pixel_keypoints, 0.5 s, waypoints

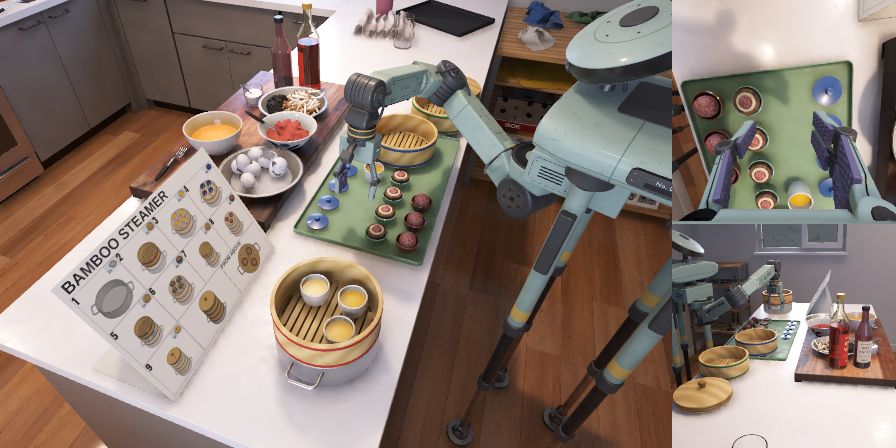R 50 -86 1094, -5 78 62, -89 -32 33, 70. Base. Camera 809, 0 -73 -68

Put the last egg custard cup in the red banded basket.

R544343647545414629528389647 B500500500
